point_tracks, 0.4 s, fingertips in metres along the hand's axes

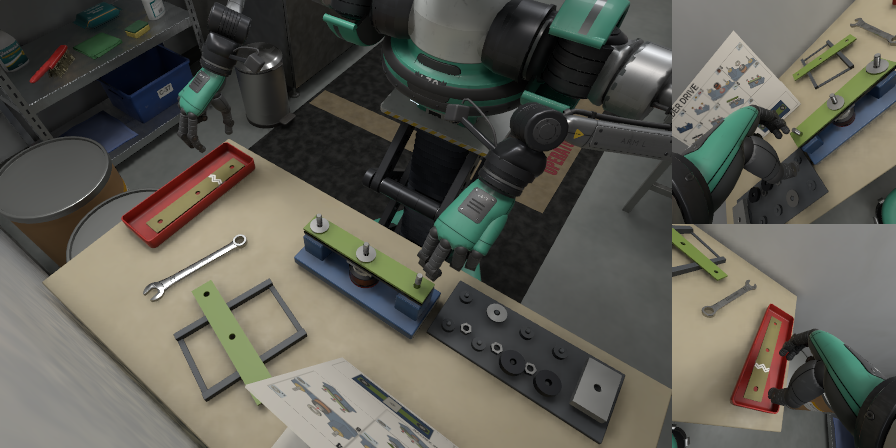R -254 -181 878, 4 60 80, -75 55 -37, 54, tips 14 12 125, 23 81 125, 7 82 125, -10 40 66, -22 39 59. L 165 47 637, 3 60 80, 73 -56 40, 46, tips 15 -16 124, 24 -77 125, 6 -77 125, -10 -41 62, -22 -40 57. Base. Camera 1542, -3 -60 -80
0: (194.9, 86.2, 0.783)
1: (227.8, 127.7, 0.892)
2: (197.0, 144.4, 0.864)
3 thumb: (0.014, 0.012, 0.125)
4 index: (0.023, 0.081, 0.125)
5 middle: (0.007, 0.082, 0.125)
6 ring: (-0.010, 0.040, 0.066)
7 little: (-0.022, 0.039, 0.059)
10: (461.3, 203.8, 0.541)
11: (457.9, 241.6, 0.650)
12: (430.5, 267.5, 0.624)
13 thumb: (0.015, -0.016, 0.124)
14 index: (0.024, -0.077, 0.125)
15 middle: (0.006, -0.077, 0.125)
16 ring: (-0.010, -0.041, 0.062)
17 little: (-0.022, -0.040, 0.057)
base: (0.000, 0.000, 0.000)

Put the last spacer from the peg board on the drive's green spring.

0: (194.9, 86.2, 0.783)
1: (227.8, 127.6, 0.892)
2: (196.9, 144.4, 0.864)
3 thumb: (0.015, 0.012, 0.125)
7 little: (-0.021, 0.039, 0.059)
10: (517.6, 243.0, 0.558)
11: (507.8, 275.2, 0.664)
12: (478.6, 297.9, 0.643)
13 thumb: (0.015, -0.017, 0.124)
16 ring: (-0.010, -0.040, 0.066)
17 little: (-0.021, -0.039, 0.059)
